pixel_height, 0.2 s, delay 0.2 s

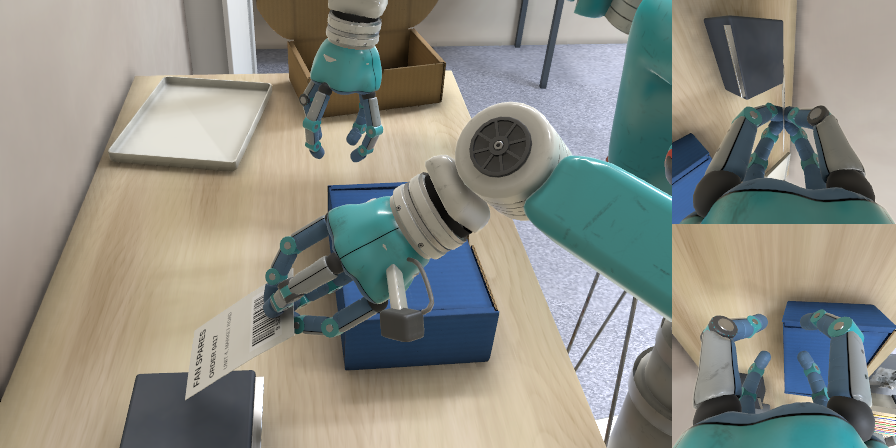R 2 440 736, -13 99 -11, 76 3 -65, 50, tips 0 -32 123, 32 0 123, 0 32 123, -32 0 123. L -42 390 401, -79 62 -2, -41 -55 -73, 0, tips 0 7 122, 6 0 121, 0 -6 121, -7 0 121. Base. Camera 573, 0 61 79, 100 0 0

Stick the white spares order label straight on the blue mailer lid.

R335141133t500500500i500500500m500500500r500500500 L346244181500499500500t500493496i486499491m500514491r513500492 B500500500
